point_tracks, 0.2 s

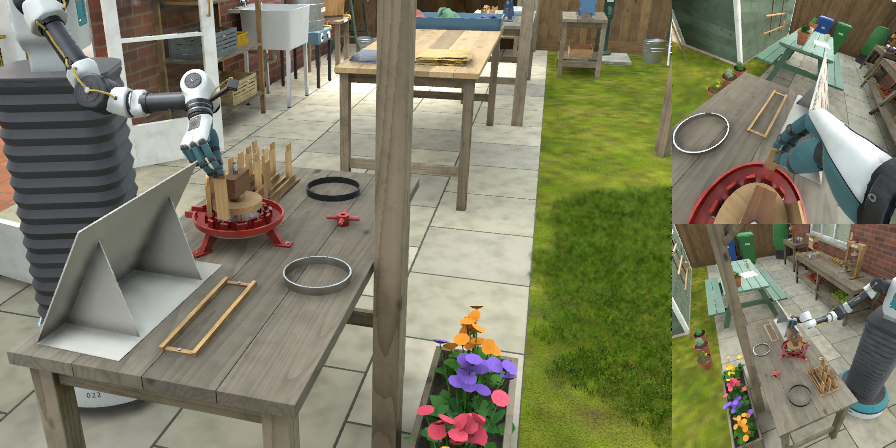R -282 -129 1616, 37 90 24, -28 35 -89, 2, tips 16 38 125, 25 54 126, 7 55 126, -10 42 58, -21 41 52. Base. Camera 1509, -1 -92 -40
0: (195.4, 122.2, 1.587)
1: (218.6, 167.8, 1.626)
2: (214.7, 170.4, 1.606)
3: (0.016, 0.038, 0.125)
4: (0.025, 0.054, 0.126)
5: (0.007, 0.055, 0.126)
6: (-0.010, 0.042, 0.058)
7: (-0.021, 0.041, 0.052)
base: (0.000, 0.000, 0.000)

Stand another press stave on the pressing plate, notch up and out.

0: (199.0, 123.2, 1.605)
1: (221.5, 168.4, 1.643)
2: (217.9, 170.8, 1.625)
3: (0.017, 0.048, 0.122)
4: (0.023, 0.048, 0.124)
5: (0.006, 0.049, 0.124)
6: (-0.010, 0.042, 0.057)
